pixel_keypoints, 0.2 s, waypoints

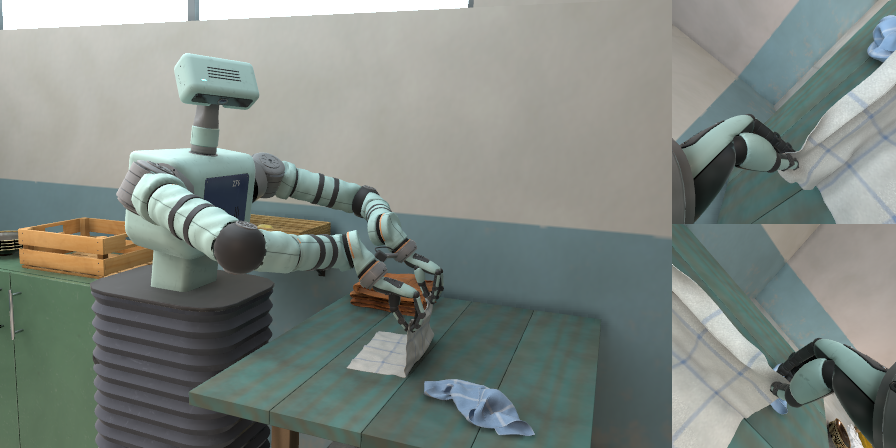R 153 213 1300, 19 98 7, 92 -15 -37, 0, tips 13 34 103, 18 46 104, 4 47 104. L 228 180 1502, 12 99 11, -95 8 30, 0, tips 13 -34 106, 18 -43 106, 3 -40 106. Base. Camera 1324, 3 -99 -16

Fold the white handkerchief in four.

R539574515552656509559654511t500503499i500498500m500500500 L570543511575615509583614509t501486495i498510496m501505497 B500500500
